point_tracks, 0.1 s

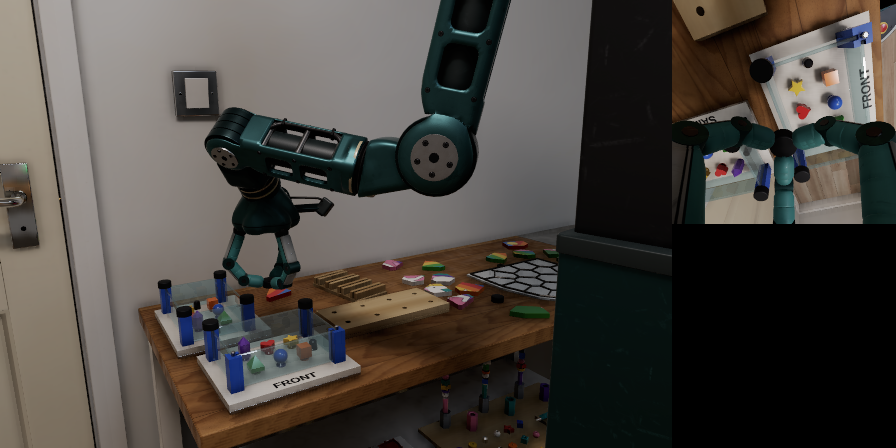R -101 97 807, 3 97 23, -33 23 -92, 19, tips 0 -18 135, 15 9 135, -15 9 136. Base. Camera 381, -3 -98 -22
0: (264.5, 209.7, 0.779)
1: (274.8, 281.5, 0.824)
2: (263.7, 289.9, 0.789)
3: (0.000, -0.018, 0.135)
4: (0.015, 0.009, 0.135)
5: (-0.015, 0.009, 0.136)
base: (0.000, 0.000, 0.000)

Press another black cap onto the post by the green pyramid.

0: (248.2, 222.2, 0.725)
1: (257.1, 300.7, 0.762)
2: (249.7, 306.6, 0.740)
3: (0.000, -0.012, 0.131)
4: (0.004, 0.002, 0.127)
5: (-0.004, 0.002, 0.128)
